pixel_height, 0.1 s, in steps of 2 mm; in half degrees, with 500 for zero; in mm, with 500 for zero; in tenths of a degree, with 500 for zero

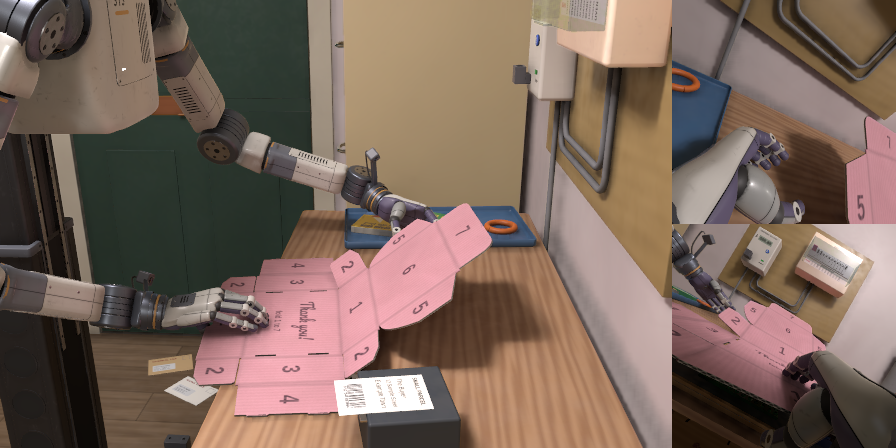R -177 581 1076, 67 73 13, 74 -67 -6, 77, tips 15 5 125, 20 96 126, 4 99 125, -13 102 122, -28 92 108. L 156 500 1310, 4 35 -94, -100 -7 -7, 54, tips 15 -12 124, 21 -81 125, 4 -81 125, -13 -82 122, -28 -84 109. Base. Camera 1331, -1 34 94, 100 2 0

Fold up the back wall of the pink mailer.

R248328373500507502485t500500500i500496501m500495500r501499499l500500500 L417237415500500500501t500500500i500500500m500500500r500501500l500499501 B500500500
